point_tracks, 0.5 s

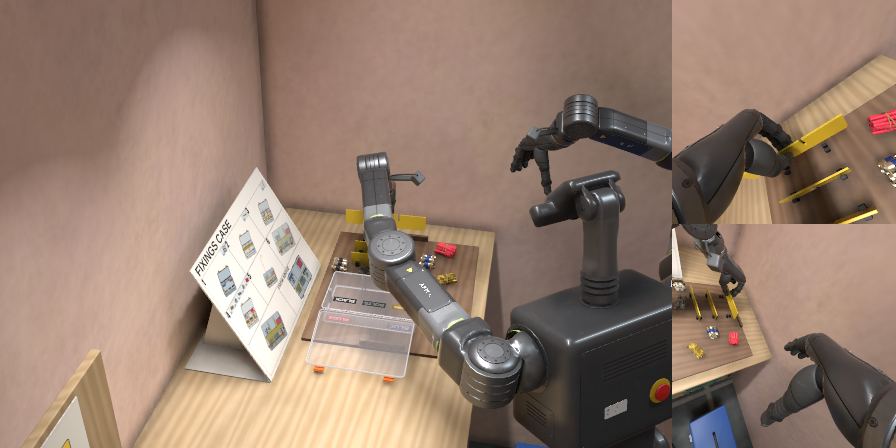R 441 -103 1873, 1 84 55, -44 -49 75, 96, tips 15 -12 123, 21 106 124, 4 106 125, -13 107 122, -28 104 102. L 124 -19 2079, 1 84 55, -21 54 -82, 0, tips 15 -39 124, 24 -53 125, 6 -54 125, -10 -42 56, -22 -42 51. Camera 1221, -1 -84 -55
0: (536.9, 129.4, 1.808)
1: (546.6, 189.0, 1.829)
2: (514.8, 166.1, 1.917)
3: (0.015, -0.012, 0.123)
4: (0.021, 0.106, 0.124)
5: (0.004, 0.106, 0.125)
6: (-0.013, 0.107, 0.122)
7: (-0.028, 0.104, 0.102)
10: (385.7, 173.9, 2.013)
11: (384.0, 217.7, 2.071)
12: (385.3, 213.4, 2.087)
13: (0.015, -0.039, 0.124)
14: (0.024, -0.053, 0.125)
15: (0.006, -0.054, 0.125)
16: (-0.010, -0.042, 0.056)
17: (-0.022, -0.042, 0.051)

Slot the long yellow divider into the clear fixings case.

0: (536.7, 129.4, 1.807)
1: (546.5, 189.0, 1.829)
2: (514.7, 166.1, 1.917)
10: (383.1, 183.3, 1.956)
11: (381.5, 227.7, 2.016)
12: (382.8, 223.0, 2.032)
13: (0.016, -0.046, 0.121)
14: (0.022, -0.049, 0.124)
15: (0.006, -0.051, 0.124)
16: (-0.010, -0.042, 0.057)
17: (-0.021, -0.042, 0.051)
